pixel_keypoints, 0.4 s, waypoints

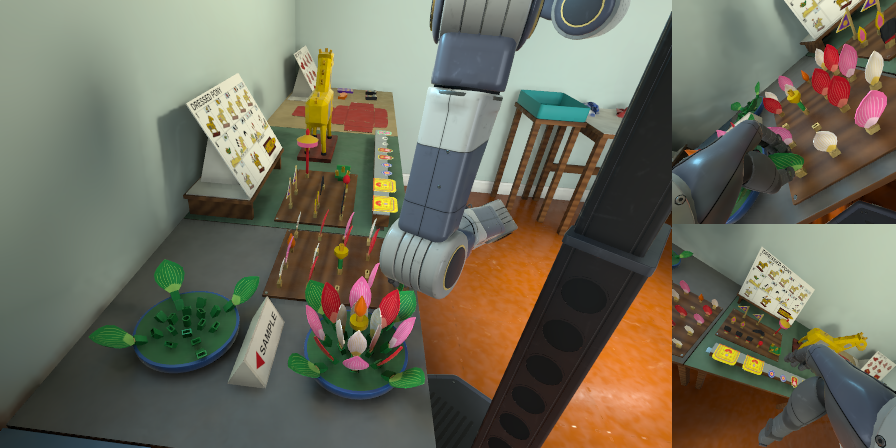R 374 -399 1060, -5 85 53, -94 -22 25, 96, tips 15 -12 123, 21 106 124, 4 106 125, -13 107 122, -28 104 102. L 145 126 849, -24 81 53, 96 26 5, 4, tips 15 -36 124, 24 -55 125, 7 -56 125, -10 -41 63, -21 -39 56. Base. Camera 604, 5 -85 -53

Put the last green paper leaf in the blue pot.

Rt500500500 L572461452561534456554532456t501496498i499501500m500502499r500500500l500500500 B500500500
